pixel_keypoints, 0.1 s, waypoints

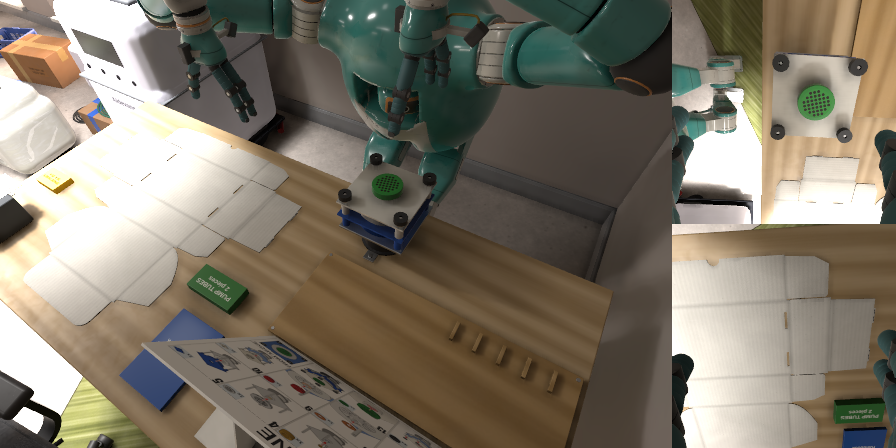R -232 -245 812, 7 64 76, 83 39 -40, 126, tips 0 -75 146, 12 74 147, -12 74 147. L 127 -193 632, 7 64 77, -55 66 -51, 126, tips 0 75 146, 12 -74 146, -12 -74 147. Base. Camera 1406, -7 -64 -77

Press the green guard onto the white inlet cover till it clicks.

done
